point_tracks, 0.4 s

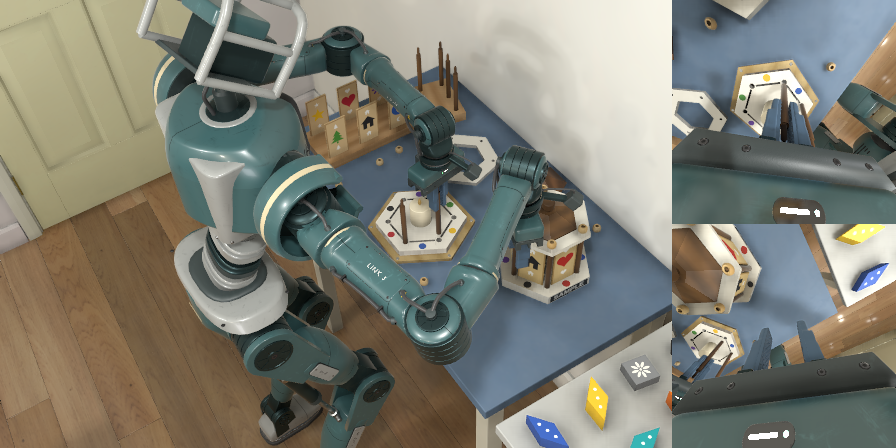R 320 49 1481, 12 66 74, 14 73 -67, 36. L 207 -45 1716, 12 66 75, -78 53 -34, 10. Base. Camera 1413, -12 -66 -74
0: (520.1, 204.5, 1.392)
1: (512.7, 238.7, 1.500)
2: (521.7, 262.8, 1.463)
10: (435.0, 159.0, 1.627)
11: (431.1, 204.8, 1.711)
12: (442.0, 197.1, 1.721)
base: (0.000, 0.000, 0.000)

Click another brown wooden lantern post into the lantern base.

0: (520.1, 204.6, 1.392)
1: (512.7, 238.8, 1.500)
2: (521.7, 262.9, 1.463)
10: (434.9, 164.5, 1.639)
11: (433.1, 208.5, 1.725)
12: (440.3, 203.3, 1.732)
